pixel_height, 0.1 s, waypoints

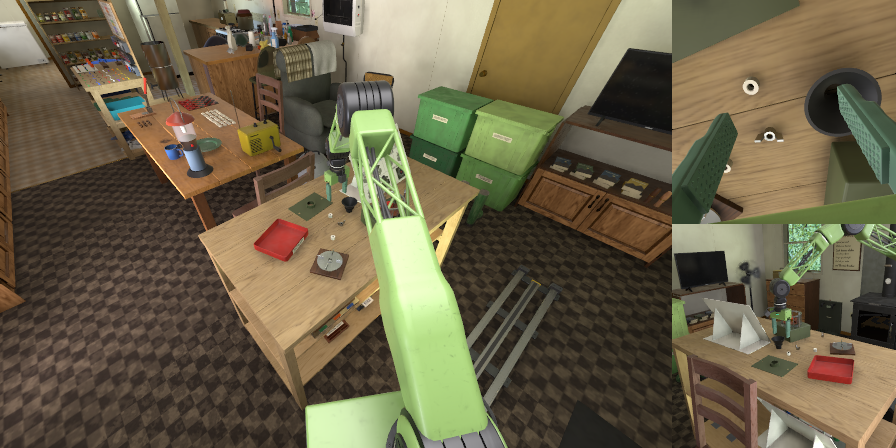R 4 780 1039, -1 100 1, 75 0 66, 84. Base. Head -8 43. Camera 892, 0 68 73, 100 0 0

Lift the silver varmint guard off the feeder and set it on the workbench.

R354190155500511500500 B500500500 E499500
